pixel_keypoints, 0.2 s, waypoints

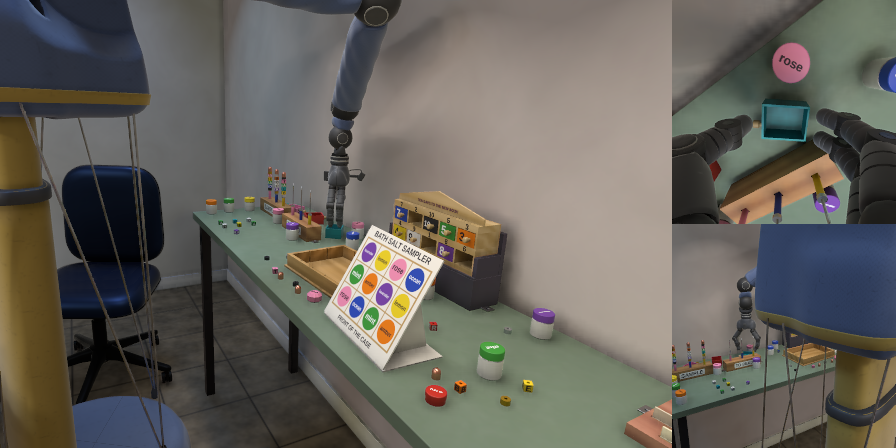R 4 -23 1551, -4 97 26, -14 25 -96, 75, tips 0 -49 177, 15 48 178, -15 48 178. Base. Camera 442, 4 -97 -26

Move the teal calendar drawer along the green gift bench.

R502439500502487503498498497t500500500i500500500m500500500 B500500500
